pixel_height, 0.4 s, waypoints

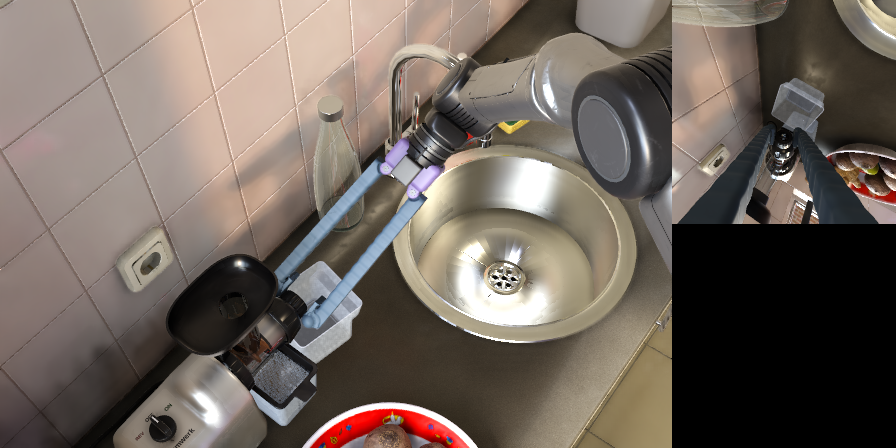R -131 1092 658, -65 65 -38, 72 38 -59, 46. Camera 1245, -5 81 59, 100 7 0

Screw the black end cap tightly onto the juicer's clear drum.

R298297152478501474491
